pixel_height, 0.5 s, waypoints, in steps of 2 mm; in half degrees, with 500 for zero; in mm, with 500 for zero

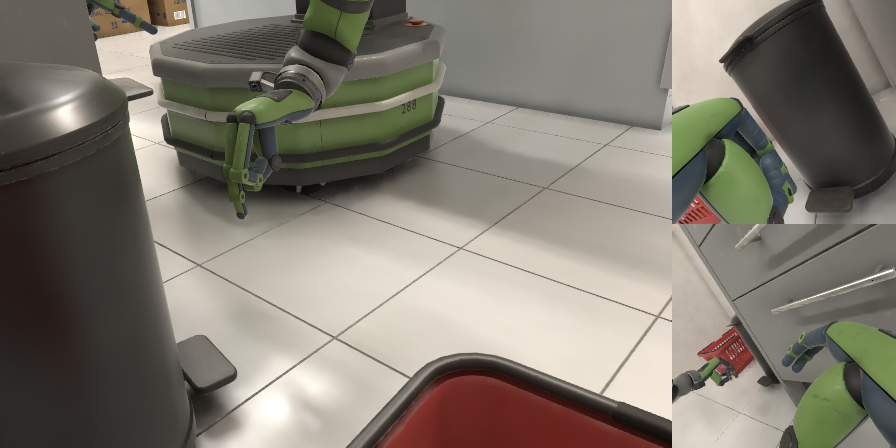R -379 152 1087, 75 47 -46, -44 -15 -88, 118, tips 15 -28 141, 23 110 144, 6 110 144. L -124 295 639, -22 86 -46, 37 51 78, 0, tips 22 -47 91, 15 -42 143, 6 -33 82. Camera 475, -2 45 89, 100 5 0

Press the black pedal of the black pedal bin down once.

R122029161 L248197093500500500500t499500505i498496500m500500502
